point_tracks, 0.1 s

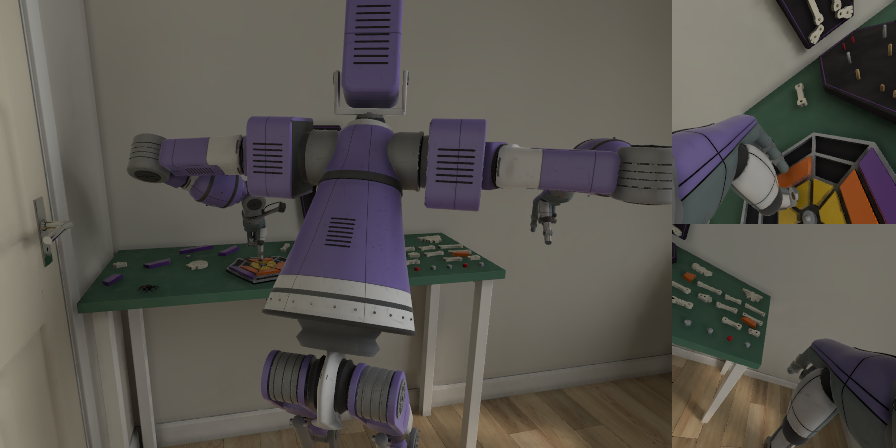R 534 25 1162, -1 97 25, 11 -25 96, 72, tips 15 -12 123, 15 106 124, 6 44 74, -10 40 66. L -233 96 1372, 2 98 17, 19 17 -97, 11, tips 15 -29 124, 15 -65 125, 7 -44 67, -10 -41 61. Base. Camera 469, 1 -97 -25
0: (545.3, 187.3, 1.132)
1: (545.5, 237.6, 1.118)
2: (533.9, 228.2, 1.207)
3: (0.015, -0.012, 0.123)
4: (0.015, 0.106, 0.124)
5: (0.006, 0.044, 0.074)
6: (-0.010, 0.040, 0.066)
10: (257.6, 215.6, 1.352)
11: (259.6, 255.3, 1.357)
12: (259.4, 252.9, 1.388)
13: (0.015, -0.029, 0.124)
14: (0.015, -0.065, 0.125)
15: (0.007, -0.044, 0.067)
16: (-0.010, -0.041, 0.061)
base: (0.000, 0.000, 0.000)

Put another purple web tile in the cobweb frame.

5: (0.006, 0.043, 0.075)
10: (256.2, 213.1, 1.348)
11: (258.2, 252.8, 1.355)
12: (258.0, 250.6, 1.384)
13: (0.015, -0.028, 0.124)
14: (0.015, -0.064, 0.125)
15: (0.007, -0.043, 0.071)
16: (-0.010, -0.040, 0.065)
